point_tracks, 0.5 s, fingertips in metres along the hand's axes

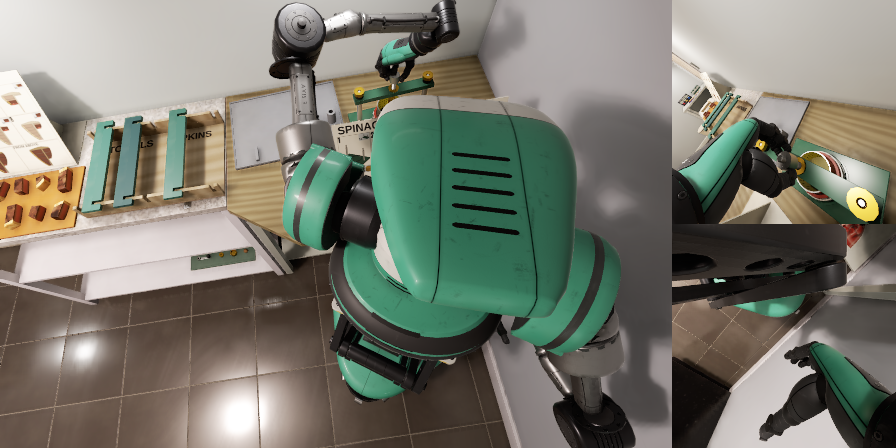R 427 285 926, 27 96 6, 4 -7 100, 96, tips 15 -12 123, 21 106 124, 4 106 125, -13 107 122, -28 104 102. L 162 -406 949, 8 39 92, 90 36 -23, 23, tips 15 -28 124, 23 -66 124, 6 -65 125, -10 -40 61, -21 -39 56. Base. Camera 1778, -8 -40 -91
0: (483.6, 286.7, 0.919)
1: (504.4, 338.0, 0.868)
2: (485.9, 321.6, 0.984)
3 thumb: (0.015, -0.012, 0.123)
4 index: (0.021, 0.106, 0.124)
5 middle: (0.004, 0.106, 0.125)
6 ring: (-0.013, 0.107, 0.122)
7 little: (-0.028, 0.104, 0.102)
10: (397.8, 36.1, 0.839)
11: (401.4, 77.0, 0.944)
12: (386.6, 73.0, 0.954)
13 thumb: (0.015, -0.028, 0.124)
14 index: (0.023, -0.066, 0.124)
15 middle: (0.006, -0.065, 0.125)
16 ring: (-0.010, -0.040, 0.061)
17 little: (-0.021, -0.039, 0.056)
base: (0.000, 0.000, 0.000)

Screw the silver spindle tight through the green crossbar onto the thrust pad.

0: (483.4, 286.6, 0.919)
1: (504.2, 337.9, 0.868)
2: (485.8, 321.5, 0.984)
10: (397.8, 36.9, 0.840)
11: (394.6, 79.1, 0.945)
12: (393.2, 71.9, 0.956)
13 thumb: (0.016, -0.039, 0.121)
14 index: (0.023, -0.061, 0.124)
15 middle: (0.005, -0.059, 0.123)
16 ring: (-0.010, -0.041, 0.057)
17 little: (-0.021, -0.041, 0.052)
